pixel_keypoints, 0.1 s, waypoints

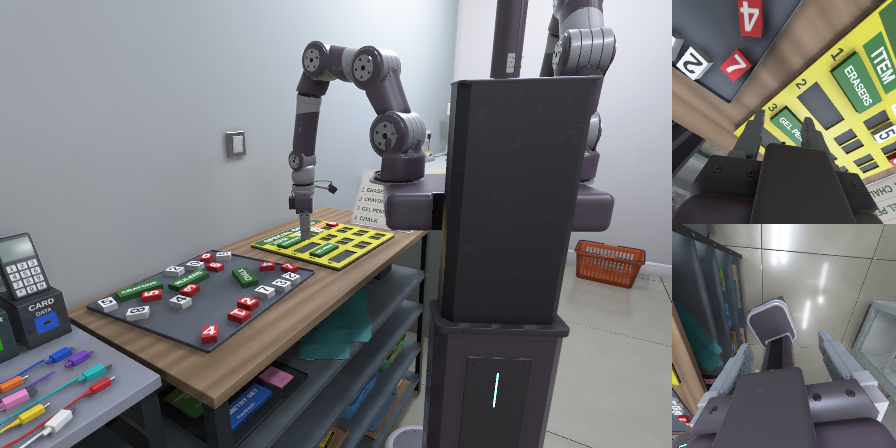R 586 -124 1099, 2 96 30, 95 7 -29, 94. L -93 26 1156, 2 95 30, -5 -30 95, 53. Base. Camera 457, -2 -96 -30

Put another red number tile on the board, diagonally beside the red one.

R702374501676435501718437501 L448456470459509466443519476 B500500499
